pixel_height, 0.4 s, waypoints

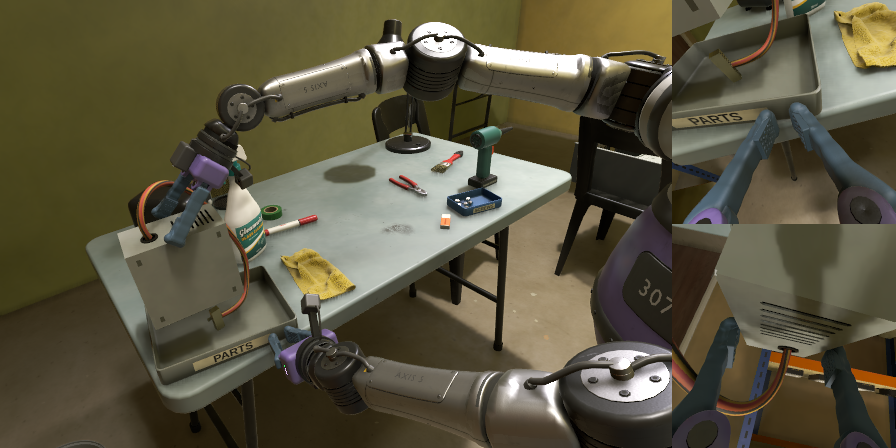R -280 304 589, -59 74 -33, 50 2 -86, 85. L -128 527 558, -53 37 76, 82 0 57, 14. Camera 548, -3 48 88, 100 7 0

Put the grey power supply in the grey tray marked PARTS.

R166209253500500501491 L283338022500500500500
